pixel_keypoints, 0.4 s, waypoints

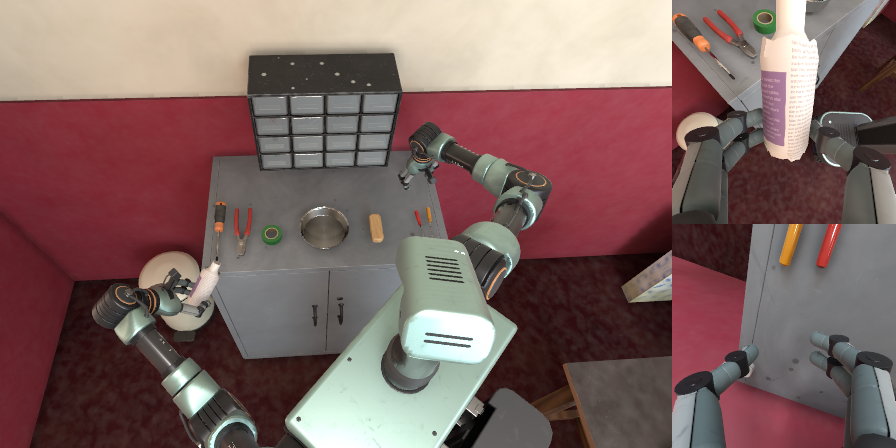R 260 -144 1411, 8 36 93, -90 42 -9, 54, tips 0 -36 145, 12 35 147, -12 35 147. L -349 182 1113, 41 6 91, 74 55 -38, 41, tips 0 32 145, 12 -26 146, -12 -26 146. Camera 1167, 3 -54 -84

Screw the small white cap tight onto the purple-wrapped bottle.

R595375531602399528577397536i500501500m500500500 L323614499365615501354599496t500469488i500526491m500525491
